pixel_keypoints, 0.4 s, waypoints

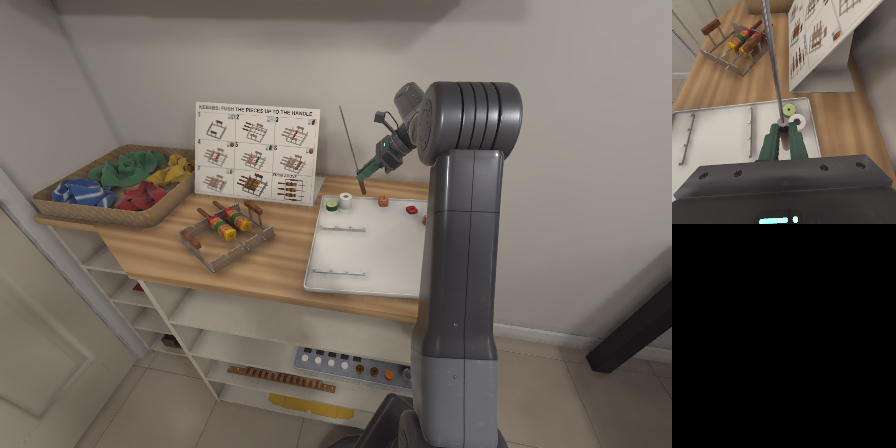R 73 -140 826, -68 51 52, 11 -63 77, 13. Base. Head 40 39. Camera 673, 0 -78 -63

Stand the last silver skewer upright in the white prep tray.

R550401526513425538516420525 B500500500 E500500
